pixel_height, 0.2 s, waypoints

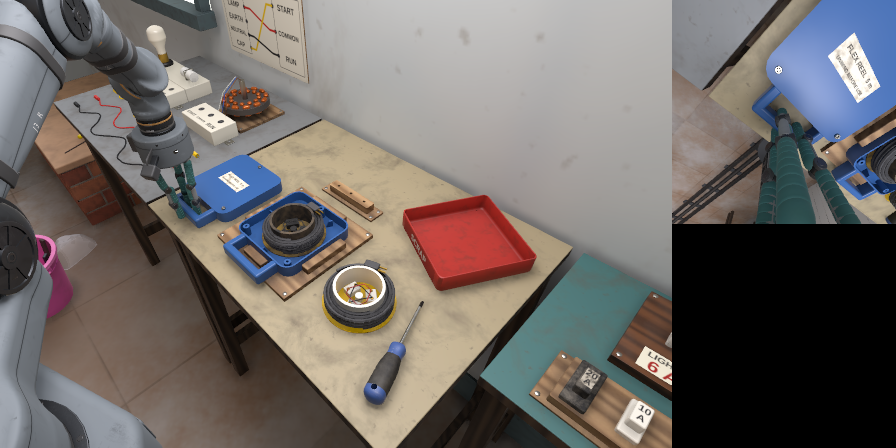R -346 571 675, 0 100 0, 73 0 68, 25. Base. Camera 594, -3 68 73, 100 4 0

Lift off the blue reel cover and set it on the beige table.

R188207023500500500521
